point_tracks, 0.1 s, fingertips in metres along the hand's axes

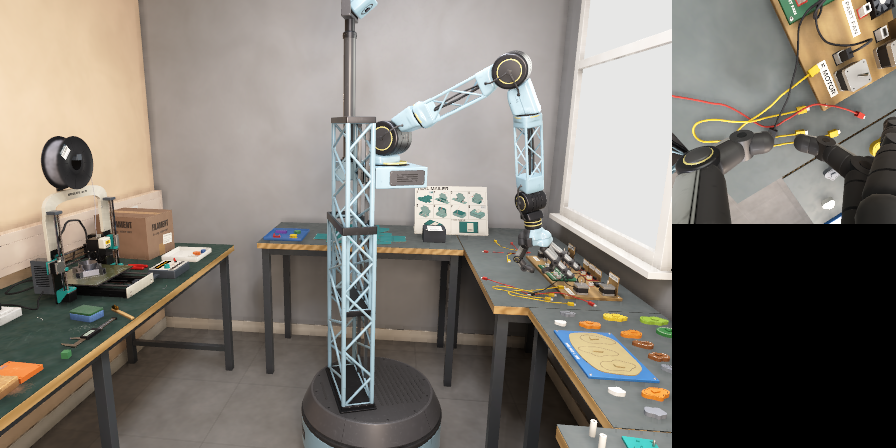R 758 179 1723, 20 95 23, 76 -1 -65, 23, tips 0 -24 158, 30 124 157, 0 22 160, -30 118 162. Base. Camera 635, 0 -98 -21
0: (534.0, 240.6, 1.695)
1: (531.3, 270.5, 1.737)
2: (543.4, 271.2, 1.709)
3 thumb: (0.000, -0.024, 0.158)
4 index: (0.030, 0.124, 0.157)
5 middle: (0.000, 0.022, 0.160)
6 ring: (-0.030, 0.118, 0.162)
base: (0.000, 0.000, 0.000)

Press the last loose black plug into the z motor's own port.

0: (533.5, 245.9, 1.692)
1: (528.9, 275.8, 1.733)
2: (540.4, 277.8, 1.700)
3 thumb: (0.000, -0.025, 0.158)
6 ring: (-0.030, 0.124, 0.157)
